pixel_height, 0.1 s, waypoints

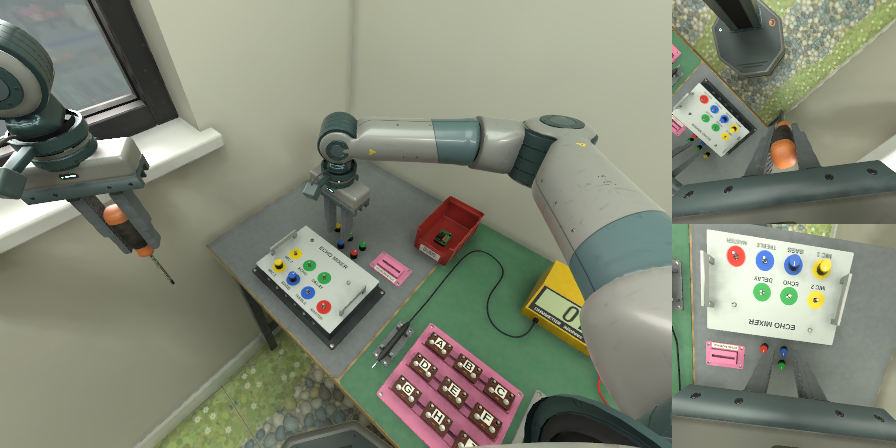R 6 556 458, 0 100 0, -72 0 69, 34. L -308 371 287, 0 100 1, -97 0 -23, 29. Base. Head -12 49. Camera 627, 0 75 66, 100 0 0

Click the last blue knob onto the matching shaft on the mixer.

R340233050501499500500 L138240255499499500471 B500500500 E500500
